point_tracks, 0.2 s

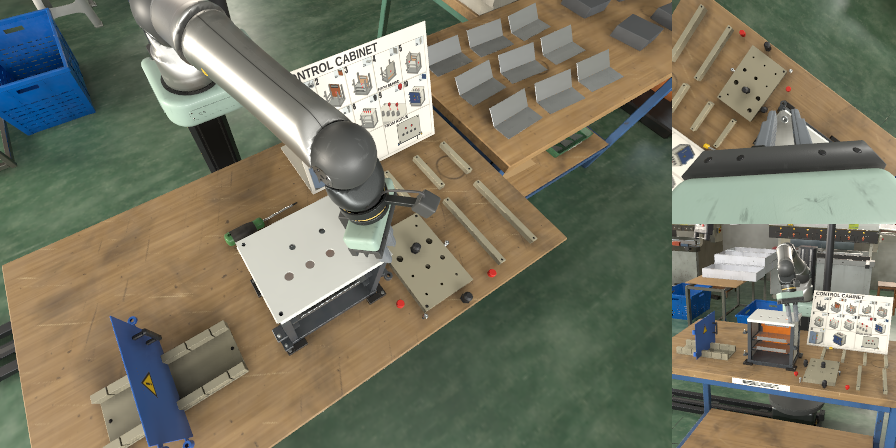R 85 41 558, 34 54 77, -29 84 -46, 21. Base. Camera 750, 2 -47 -88
0: (366.5, 206.2, 0.465)
1: (388.3, 237.2, 0.567)
2: (383.0, 258.3, 0.548)
base: (0.000, 0.000, 0.000)

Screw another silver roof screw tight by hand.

0: (365.3, 214.9, 0.461)
1: (384.4, 236.9, 0.569)
2: (386.5, 258.9, 0.550)
